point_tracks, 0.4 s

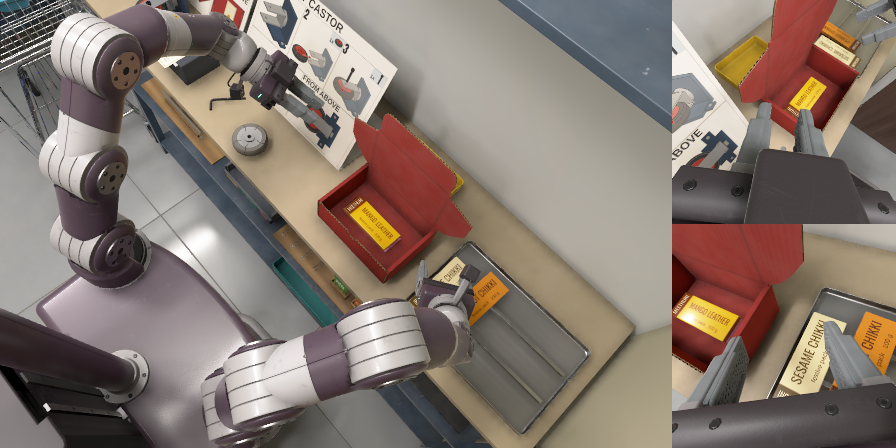R 215 101 986, 15 -42 90, 97 24 -5, 74. L -46 -227 974, 75 49 45, -33 86 -39, 26. Base. Camera 1073, 5 -40 -92
0: (444.9, 306.8, 0.878)
1: (418.8, 267.2, 0.988)
2: (464.4, 278.4, 0.984)
10: (263.0, 71.4, 0.920)
11: (308.0, 118.1, 0.965)
12: (315.9, 100.4, 0.983)
base: (0.000, 0.000, 0.000)

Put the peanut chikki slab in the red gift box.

0: (448.8, 321.9, 0.869)
1: (443.9, 279.4, 0.980)
2: (483.9, 308.2, 0.960)
10: (263.1, 71.6, 0.920)
11: (308.1, 118.2, 0.966)
12: (316.0, 100.5, 0.984)
